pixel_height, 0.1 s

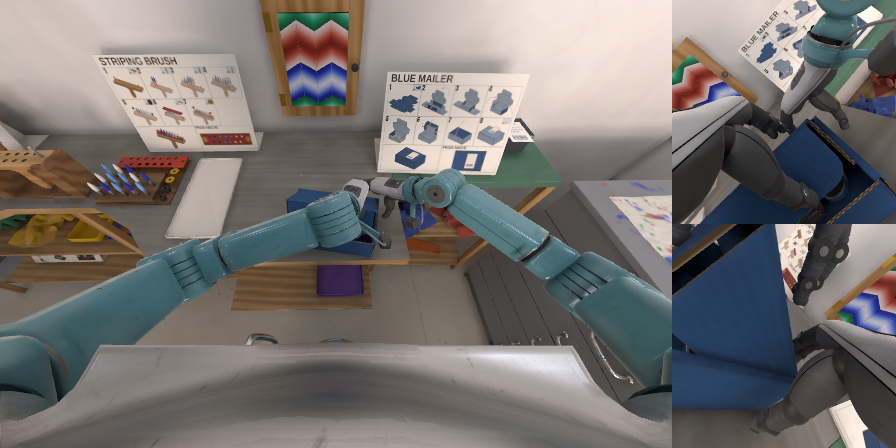R 109 525 405, -17 97 15, -74 -22 63, 80, tips 15 -1 125, 21 94 126, 4 94 125. L 49 446 324, 6 98 21, -25 22 -94, 84, tips 16 1 125, 21 -97 127, 4 -100 126. Base. Head 0 57. Camera 582, 0 84 54, 100 0 0

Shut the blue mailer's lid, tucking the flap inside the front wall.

R372204056500500500499t500499500i501498499m500501500 L355211135503501500496t500495501i500499500m500500500 B500500500 E500500
